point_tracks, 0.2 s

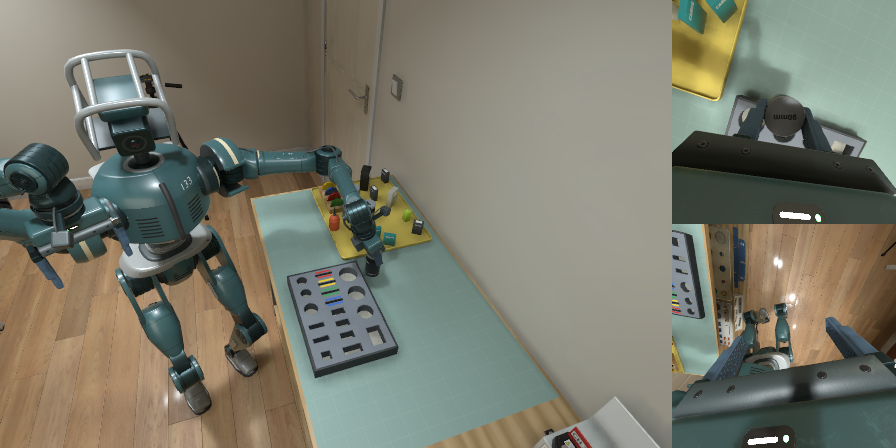R -450 75 701, -2 75 66, -73 44 -52, 110. L 117 97 1154, 28 61 74, 44 60 -67, 47. Base. Camera 984, 2 -75 -66
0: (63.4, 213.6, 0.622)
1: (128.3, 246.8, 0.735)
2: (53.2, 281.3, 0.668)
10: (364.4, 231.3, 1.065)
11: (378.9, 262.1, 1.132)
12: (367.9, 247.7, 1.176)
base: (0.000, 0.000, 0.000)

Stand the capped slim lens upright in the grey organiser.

0: (63.2, 213.6, 0.622)
1: (128.2, 246.8, 0.735)
2: (53.1, 281.3, 0.668)
10: (360.9, 246.9, 1.031)
11: (375.2, 276.7, 1.100)
12: (365.6, 263.5, 1.138)
